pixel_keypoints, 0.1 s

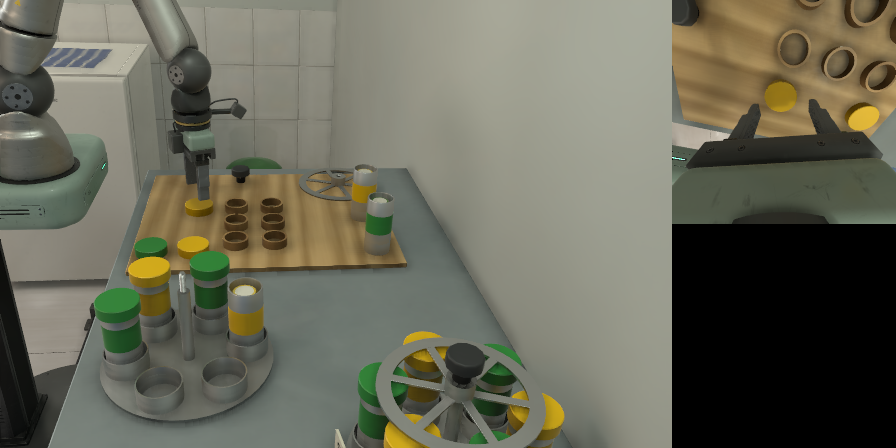R -269 -75 1177, -4 88 47, 47 44 -77, 70. Base. Camera 1414, 5 -88 -47

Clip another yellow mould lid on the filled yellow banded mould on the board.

R357360509355434508368461509
